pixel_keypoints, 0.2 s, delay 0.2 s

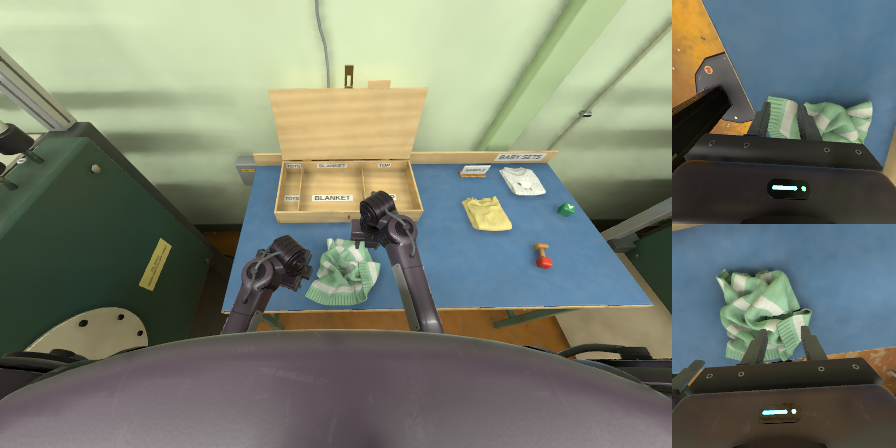R 97 68 711, 0 51 86, 100 5 -3, 48. L -110 170 704, 1 49 87, 34 -82 46, 38. Base. Head 0 57. Camera 785, 0 -54 -84

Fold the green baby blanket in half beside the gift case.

R535517503521544499539545501 L466574535475581527466604527 B500500500
